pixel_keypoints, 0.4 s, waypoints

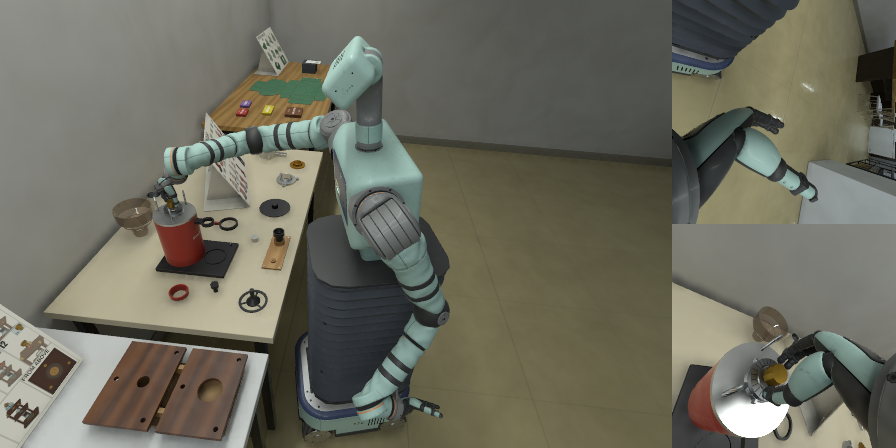R -522 -71 1129, -5 78 62, -77 -43 48, 37, tips 13 14 104, 18 64 105, 3 65 105. L 275 509 965, 95 17 -25, -18 -32 -93, 81, tips 13 10 103, 18 -89 104, 3 -90 105. Base. Camera 1633, 5 -78 -62

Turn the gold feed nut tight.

R324415501340471499329459503t499500500i500500500m500500500 L556759500 B500500500
